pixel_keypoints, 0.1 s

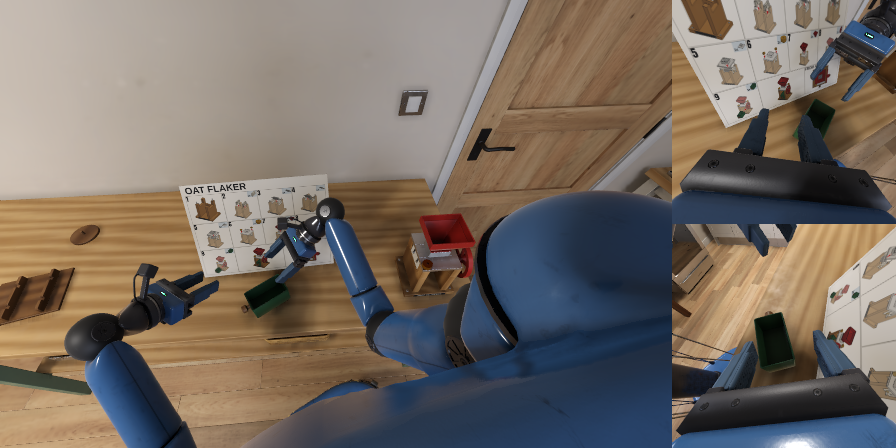R -169 119 724, -69 67 26, -48 -70 53, 78. L -326 146 642, 39 -21 89, 88 38 -30, 42. Base. Camera 761, 0 -63 -78

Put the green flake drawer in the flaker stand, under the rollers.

R468502464439558473435515482 L330631552387619529375594540 B500500500
